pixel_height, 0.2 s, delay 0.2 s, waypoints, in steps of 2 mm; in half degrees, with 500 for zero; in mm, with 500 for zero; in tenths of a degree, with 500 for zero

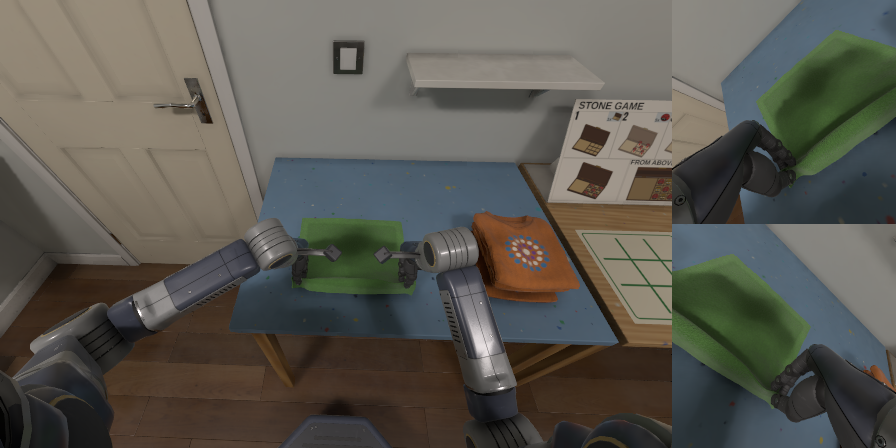R 168 609 344, 1 98 -18, -2 18 98, 1, tips 16 31 125, 26 47 125, 8 47 125, -10 43 56, -22 41 51. L -87 610 352, -2 98 -18, -8 -18 -98, 2, tips 15 -32 125, 24 -48 125, 7 -49 124, -10 -43 56, -22 -42 51. Base. Camera 1460, 0 77 64, 100 0 0

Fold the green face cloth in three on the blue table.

R406265435480500499499t501525491i495491495m497489493r500500500l500500500 L299262435481500502498t502479493i497508497m499507496r500501500l500500500 B500500500
